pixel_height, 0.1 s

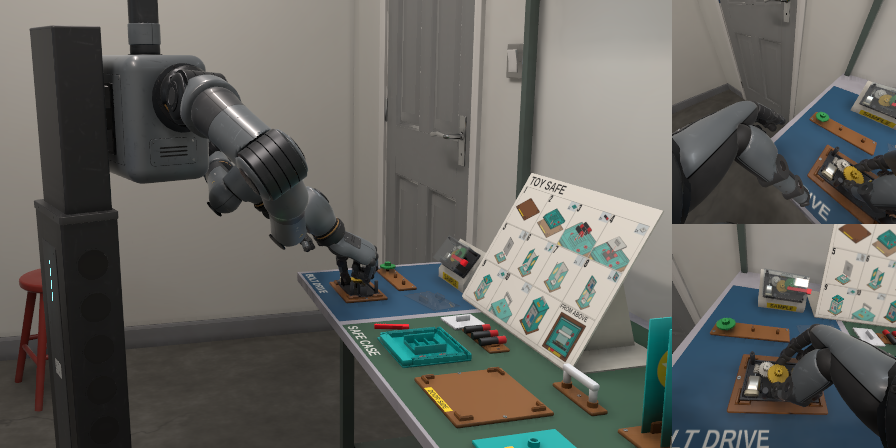R 47 477 1619, -2 91 42, 100 6 -7, 14, tips 17 25 124, 25 67 125, 6 44 67, -13 42 60. L -49 418 1712, 54 81 -22, -29 -7 -95, 96, tips 17 13 122, 29 -106 123, 6 -107 125, -18 -107 121. Base. Camera 508, 0 21 98, 100 0 0

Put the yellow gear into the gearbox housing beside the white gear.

R357279027500500500486t501505500i500495499m500500500r500500500 L314241090 B500500500
